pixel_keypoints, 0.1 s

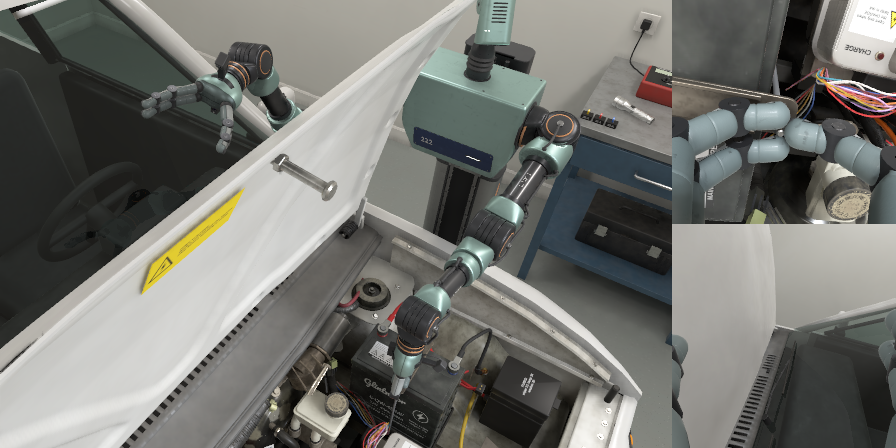R -263 -171 1014, -39 67 -63, -88 -47 5, 126, tips 0 -75 146, 12 74 147, -12 74 147. L 140 365 1298, -9 76 64, -37 57 -73, 0, tips 0 9 129, 12 -5 129, -12 -4 129. Camera 2059, 5 -73 -69

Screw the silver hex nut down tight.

R385300500 L570691501560745501562734501t500497499i500499501m500499500
